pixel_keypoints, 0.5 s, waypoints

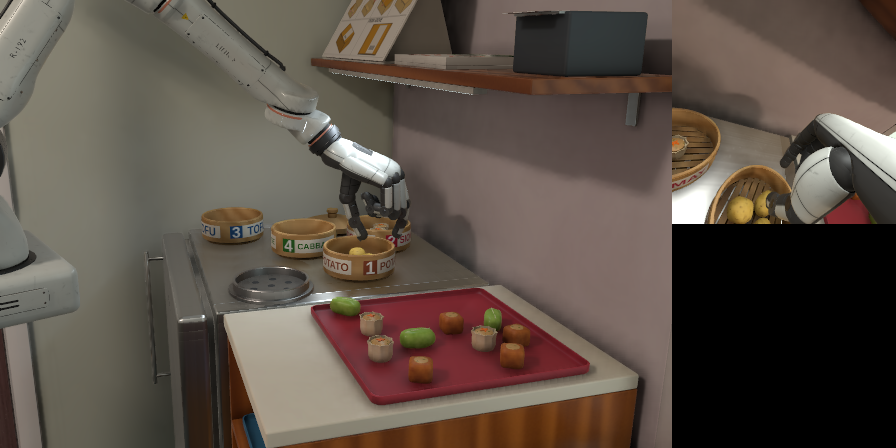R 83 11 1311, 11 94 33, 99 -7 -15, 26, tips 21 33 177, 22 100 178, 9 62 105, -14 57 94, -31 55 85. Base. Camera 440, 0 -97 -26

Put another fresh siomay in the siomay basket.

R532446382522556345554552350t500500500i499501500m500500500r500500500l500500500 B500500500
